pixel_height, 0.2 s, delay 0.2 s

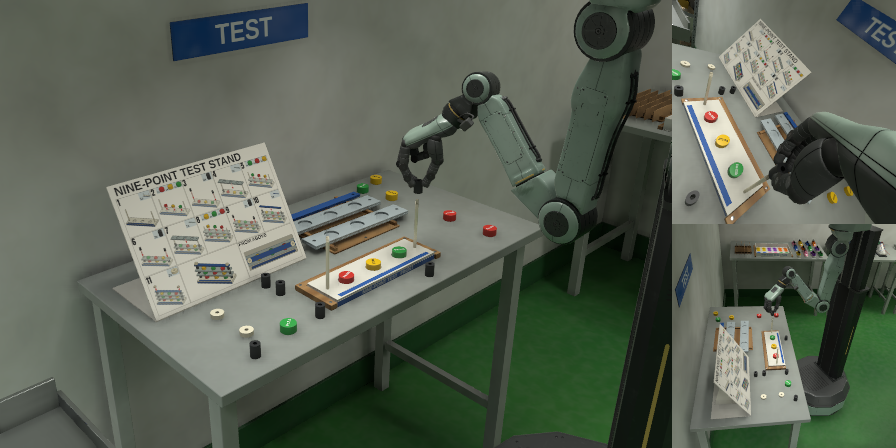R 201 662 1648, 0 100 0, -95 0 31, 11, tips 20 41 148, 31 72 149, 8 71 149, -13 51 67. Base. Camera 863, 0 43 90, 100 0 0

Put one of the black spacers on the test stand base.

R418182193499500500489t501512496i499494498m499495498r500500500 B500500500
